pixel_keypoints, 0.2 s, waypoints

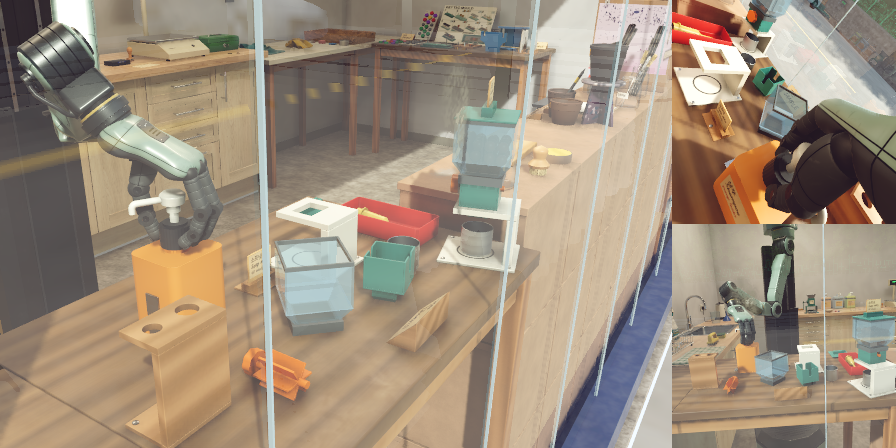R -220 7 900, -1 93 37, 100 2 -1, 35, tips 19 28 148, 28 82 150, 5 83 150, -16 76 146. Camera 490, 1 -93 -37

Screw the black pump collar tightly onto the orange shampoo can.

R333380500328502507353509492t502515497i499487497m500495499r500500500
